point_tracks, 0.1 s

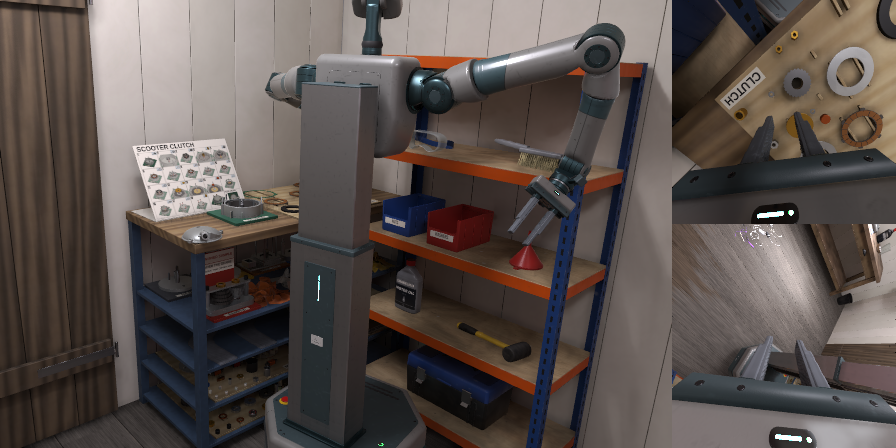R 505 31 1559, -64 75 -15, -76 -65 -2, 42. L 41 -190 2526, -5 96 27, -97 2 -23, 38. Base. Camera 1470, 4 -96 -28
0: (544.9, 201.8, 1.577)
1: (527.8, 241.8, 1.559)
2: (510.8, 227.1, 1.558)
10: (345.6, 153.4, 2.494)
11: (337.8, 180.3, 2.519)
12: (350.5, 180.3, 2.533)
base: (0.000, 0.000, 0.000)

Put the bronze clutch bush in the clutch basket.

0: (545.0, 201.8, 1.576)
1: (527.9, 241.9, 1.559)
2: (510.7, 227.1, 1.558)
10: (359.3, 157.0, 2.509)
11: (351.6, 183.7, 2.536)
12: (364.1, 183.6, 2.549)
